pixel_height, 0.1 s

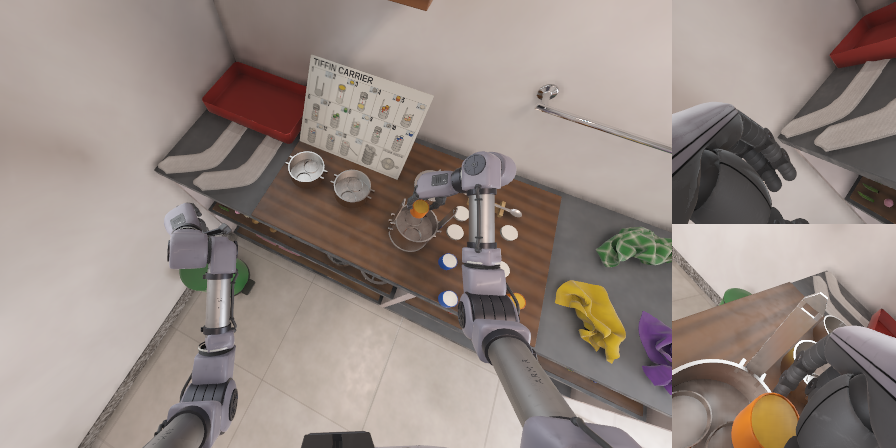R 254 693 330, 0 100 0, -98 0 19, 28, tips 15 16 124, 23 74 126, 5 44 64, -12 42 57, -28 39 52. L -389 681 271, -16 97 20, 57 25 -78, 32, tips 15 -23 124, 23 -71 125, 5 -70 125, -13 -70 122, -33 -71 109. Base. Camera 856, 0 93 36, 100 0 0

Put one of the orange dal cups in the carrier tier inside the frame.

R420204162500500500485t501507500i499492499m500500500r500500500l500500500 L199221175500500500501t500500500i500500500m500501500r500500500l500499500 B500500500
